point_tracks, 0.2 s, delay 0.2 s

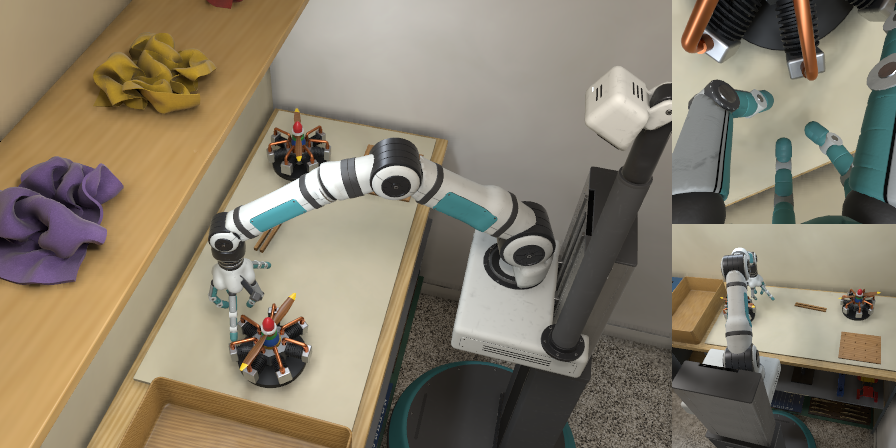R -241 187 1705, 0 67 74, -96 -21 19, 44, tips 0 -30 146, 112 -36 130, 18 24 146, -18 24 146, -113 -37 129. Base. Camera 1487, 0 -67 -74
0: (231.5, 268.4, 1.616)
1: (249.1, 301.9, 1.698)
2: (225.0, 295.9, 1.711)
3: (0.000, -0.030, 0.146)
4: (0.112, -0.036, 0.130)
5: (0.018, 0.024, 0.146)
6: (-0.018, 0.024, 0.146)
7: (-0.113, -0.037, 0.129)
base: (0.000, 0.000, 0.000)

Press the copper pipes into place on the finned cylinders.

0: (230.8, 263.2, 1.621)
1: (248.4, 296.9, 1.703)
2: (224.1, 290.9, 1.716)
4: (0.113, -0.037, 0.129)
5: (0.018, 0.024, 0.147)
7: (-0.113, -0.036, 0.129)
